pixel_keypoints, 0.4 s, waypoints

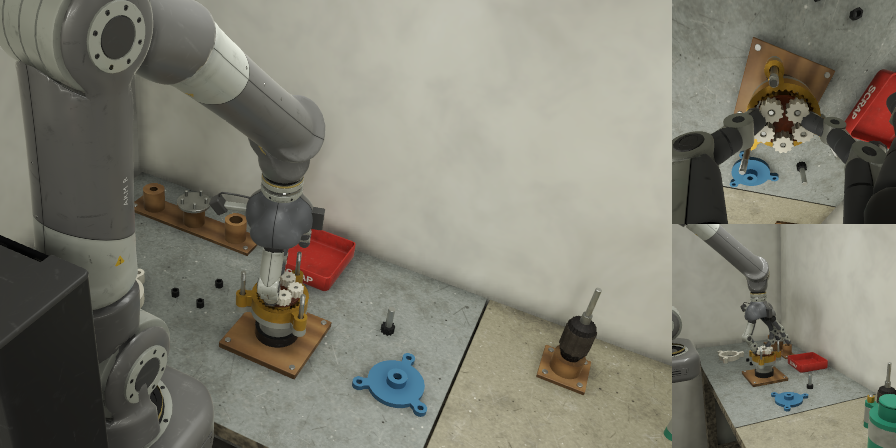R -97 89 1116, -11 78 62, 12 -61 79, 37, tips 0 -31 174, 30 109 168, 0 29 177, -30 108 170. Camera 853, 11 -81 -58

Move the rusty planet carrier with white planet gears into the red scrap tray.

R444477489437582495442555485t500536484i500490506m500448471r500492505
